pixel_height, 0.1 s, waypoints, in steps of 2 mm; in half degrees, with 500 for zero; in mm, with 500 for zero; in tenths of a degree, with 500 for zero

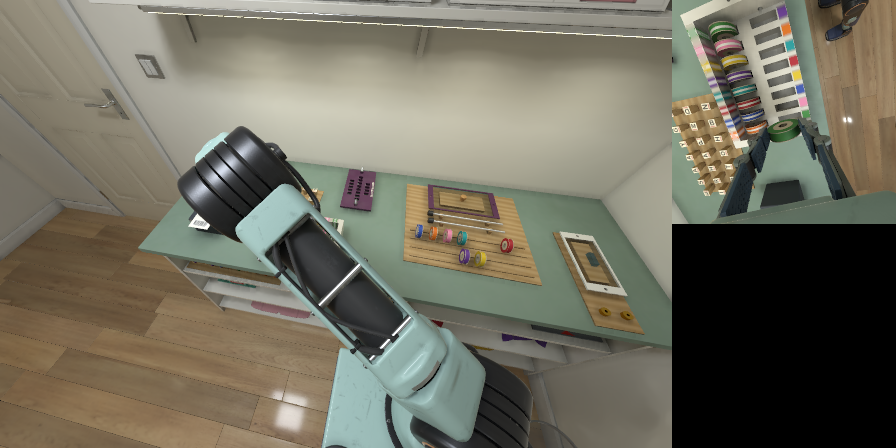R -225 626 490, 2 99 10, -19 10 -98, 52. Base. Camera 1564, 0 78 63, 100 0 0

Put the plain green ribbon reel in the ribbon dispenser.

R265227468500500501491 B500500500
